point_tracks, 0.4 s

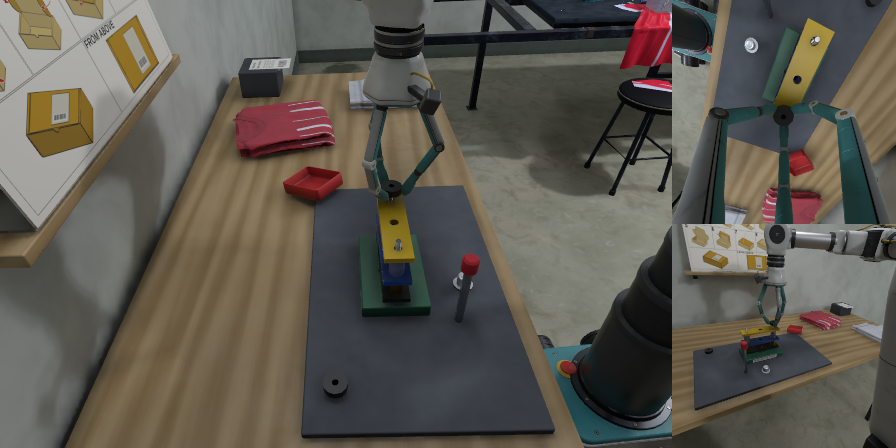R 83 -55 673, 4 77 64, -99 -6 13, 25, tips 0 -19 199, 16 10 199, -17 10 199. Camera 542, -4 -77 -64
0: (394.0, 112.8, 0.596)
1: (405.5, 187.4, 0.670)
2: (375.2, 186.0, 0.676)
3: (0.000, -0.019, 0.199)
4: (0.016, 0.010, 0.199)
5: (-0.017, 0.010, 0.199)

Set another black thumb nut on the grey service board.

0: (388.3, 98.5, 0.568)
1: (395.8, 179.1, 0.640)
2: (375.0, 175.7, 0.649)
3: (0.000, -0.008, 0.195)
4: (0.002, 0.001, 0.194)
5: (-0.003, -0.002, 0.193)
